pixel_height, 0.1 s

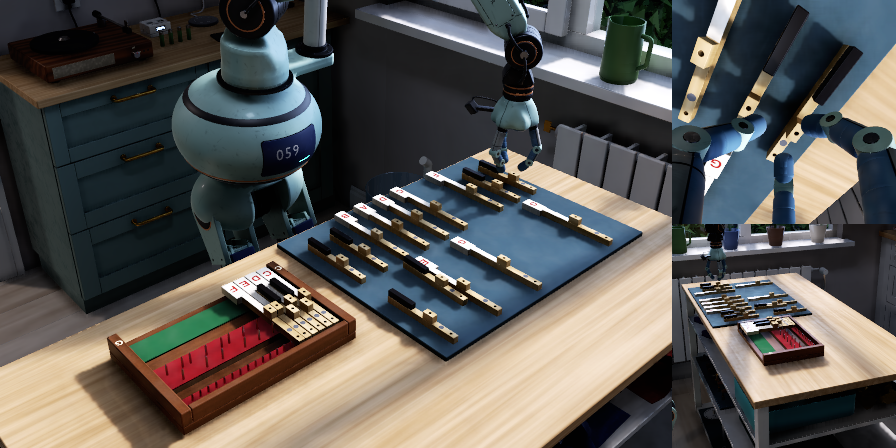R 357 770 1508, -1 100 0, 75 1 67, 34, tips 0 -25 146, 22 12 147, -22 12 147. Base. Camera 837, -1 52 85, 100 1 0

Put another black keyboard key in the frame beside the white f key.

R509165059500500500501t500500501i500500500m500500500
